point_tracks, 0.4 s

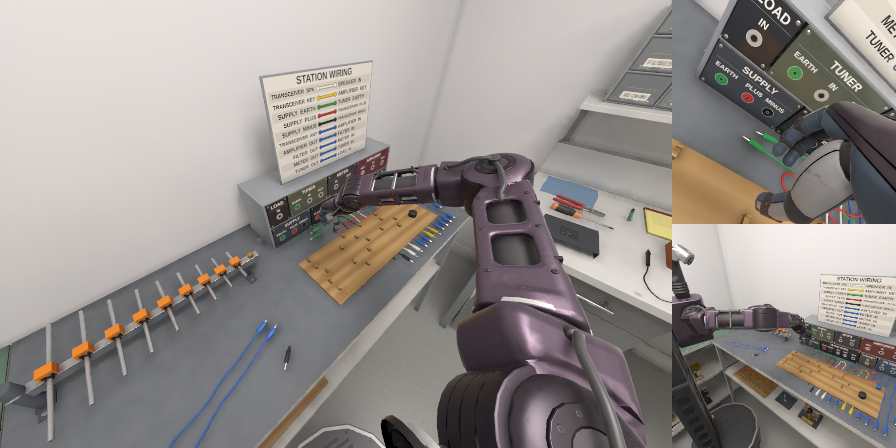R -17 7 692, 0 74 67, -58 -55 60, 33, tips 13 17 105, 20 62 105, 6 62 106, -8 34 55, -18 33 50. Base. Head -28 42. Camera 1455, 0 -74 -67
0: (329.0, 192.9, 0.611)
1: (334.5, 230.0, 0.676)
2: (324.9, 220.5, 0.708)
3: (0.013, 0.017, 0.105)
4: (0.020, 0.062, 0.105)
5: (0.006, 0.062, 0.106)
6: (-0.008, 0.034, 0.055)
7: (-0.018, 0.033, 0.050)
base: (0.000, 0.000, 0.000)
head: (-0.490, 0.734)

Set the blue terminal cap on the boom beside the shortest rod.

0: (368.5, 188.2, 0.628)
1: (370.1, 225.0, 0.692)
2: (359.9, 215.6, 0.726)
3: (0.012, 0.017, 0.105)
4: (0.020, 0.062, 0.106)
6: (-0.008, 0.034, 0.056)
head: (-0.487, 0.734)
